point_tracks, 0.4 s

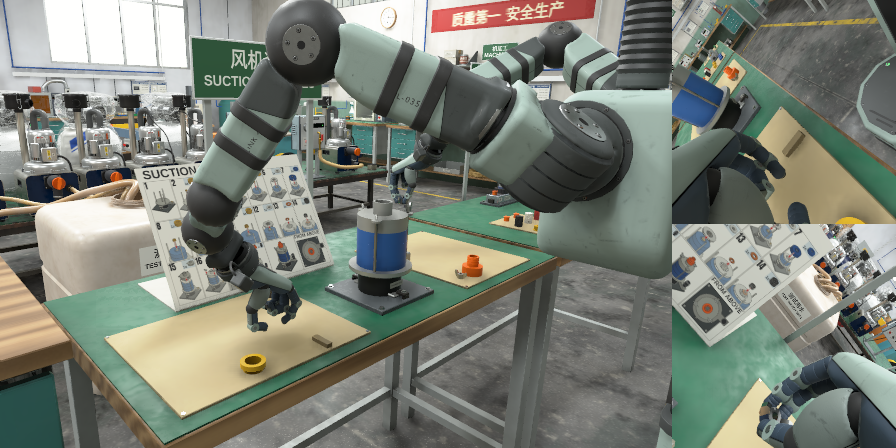R 156 -59 1163, -3 96 28, -68 -23 70, 6, tips 13 30 103, 20 48 105, 5 48 105, -8 36 47. L -98 163 776, -2 96 26, -75 16 -64, 15, tips 14 -20 90, 14 -59 92, 6 -37 63, -8 -34 55. Base. Camera 416, 1 -97 -26
0: (404.7, 147.2, 1.130)
1: (405.4, 199.2, 1.154)
2: (396.9, 197.1, 1.172)
3: (0.013, 0.030, 0.103)
4: (0.020, 0.048, 0.105)
5: (0.005, 0.048, 0.105)
6: (-0.008, 0.036, 0.047)
10: (271.7, 254.5, 0.745)
11: (263.6, 330.1, 0.765)
12: (282.3, 323.5, 0.788)
13: (0.014, -0.020, 0.090)
14: (0.014, -0.059, 0.092)
15: (0.006, -0.037, 0.063)
16: (-0.008, -0.034, 0.055)
base: (0.000, 0.000, 0.000)

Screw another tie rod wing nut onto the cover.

0: (380.9, 135.2, 1.063)
1: (381.2, 190.3, 1.092)
2: (373.2, 188.9, 1.102)
3: (0.015, 0.046, 0.097)
4: (0.018, 0.040, 0.101)
5: (0.005, 0.040, 0.100)
10: (271.8, 254.4, 0.745)
11: (263.6, 330.0, 0.765)
12: (282.5, 323.4, 0.788)
13: (0.014, -0.020, 0.091)
15: (0.006, -0.037, 0.062)
